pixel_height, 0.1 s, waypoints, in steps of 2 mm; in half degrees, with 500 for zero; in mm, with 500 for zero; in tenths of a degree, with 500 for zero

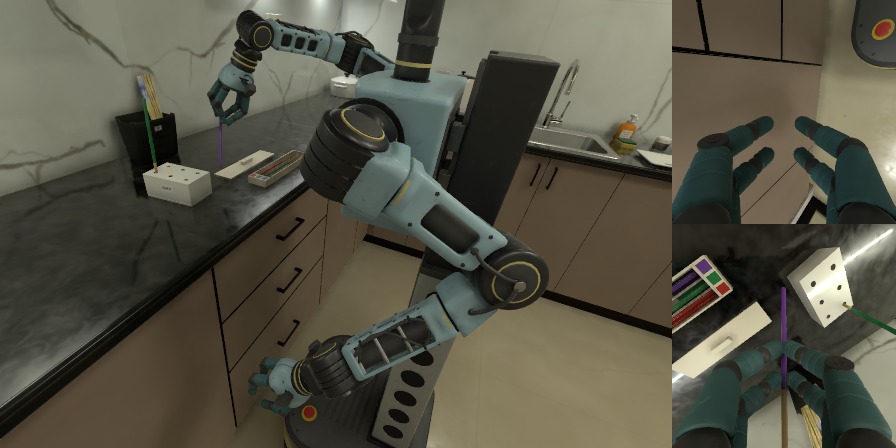R -274 240 864, -41 91 0, -74 -34 -58, 0, tips 19 -7 130, 19 6 131, -19 10 131, -19 -9 131. L -88 655 378, -58 77 26, 71 64 -30, 20, tips 19 18 131, 19 -18 131, -19 -18 131, -19 18 131. Base. Camera 1283, 5 53 84, 100 -9 0

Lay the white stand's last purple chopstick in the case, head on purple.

R249128502466535481500t500502499i500496498m500495498r500505498 L264388314500500500499t500500500i500500500m500500500r500500500 B500500500
